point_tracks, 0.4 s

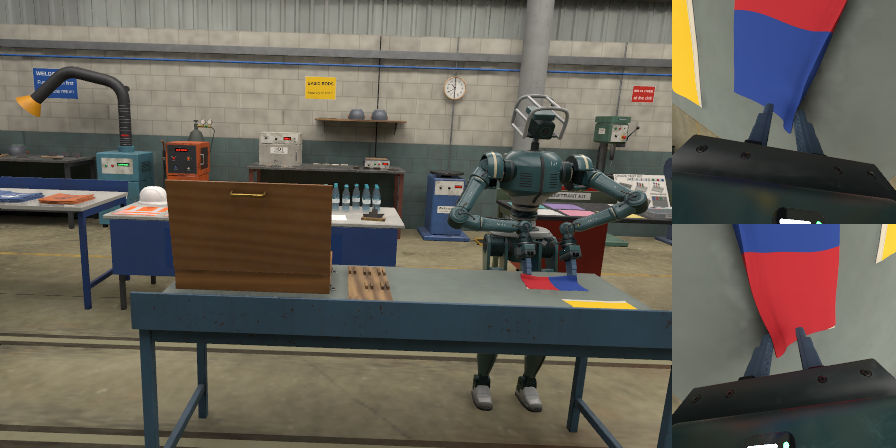R 854 219 2241, -3 96 -28, 1 -28 -96, 33. L 1052 225 2234, -4 96 -29, -2 29 96, 30. Base. Camera 663, 3 -98 -20
0: (524.0, 245.9, 2.274)
1: (523.9, 273.1, 2.266)
2: (528.3, 270.9, 2.215)
10: (568.2, 247.4, 2.270)
11: (568.3, 274.6, 2.258)
12: (573.5, 272.4, 2.210)
base: (0.000, 0.000, 0.000)

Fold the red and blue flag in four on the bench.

0: (526.4, 239.1, 2.270)
1: (523.6, 266.5, 2.298)
2: (529.0, 264.6, 2.202)
10: (572.3, 241.9, 2.240)
11: (568.3, 269.7, 2.266)
12: (575.8, 267.6, 2.171)
